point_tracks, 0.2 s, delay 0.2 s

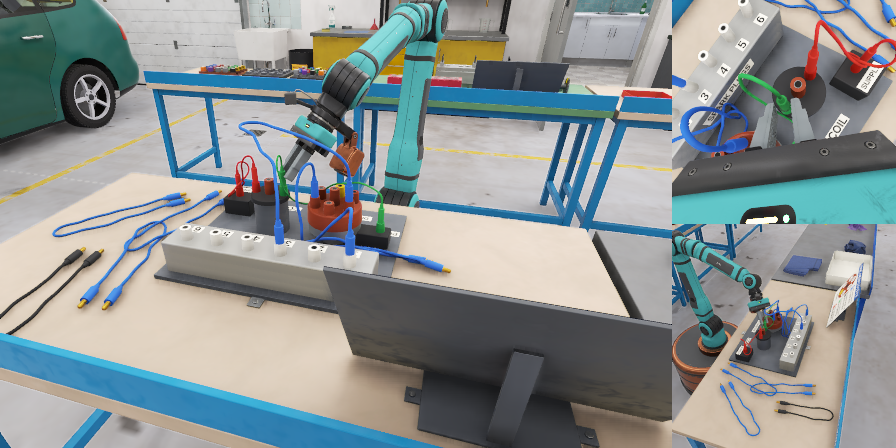R -105 -112 878, -57 82 12, -49 -45 75, 19. Base. Camera 485, 0 -87 -50
0: (317.8, 125.3, 0.863)
1: (290.7, 175.0, 0.863)
2: (283.6, 168.6, 0.892)
base: (0.000, 0.000, 0.000)

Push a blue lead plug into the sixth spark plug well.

0: (342.7, 85.0, 0.850)
1: (315.2, 135.4, 0.850)
2: (307.1, 130.3, 0.879)
